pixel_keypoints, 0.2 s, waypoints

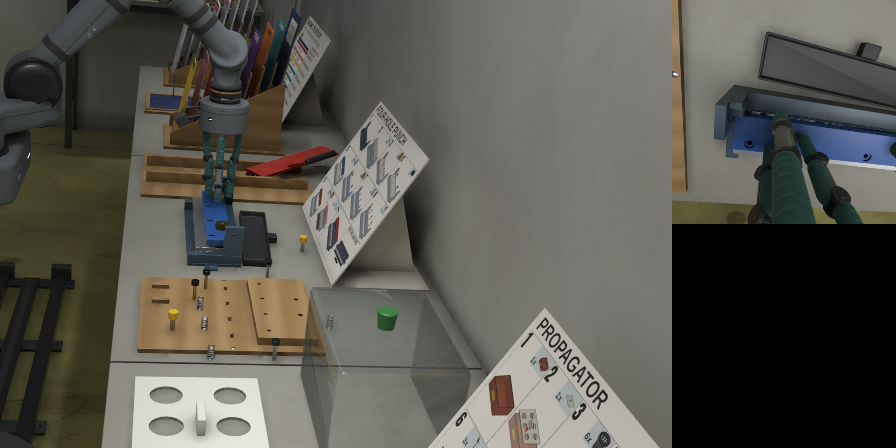R -249 -68 2026, -11 93 35, 88 25 -39, 32. Base. Camera 742, 12 -93 -35

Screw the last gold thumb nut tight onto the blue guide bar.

R386370500370449495395453505
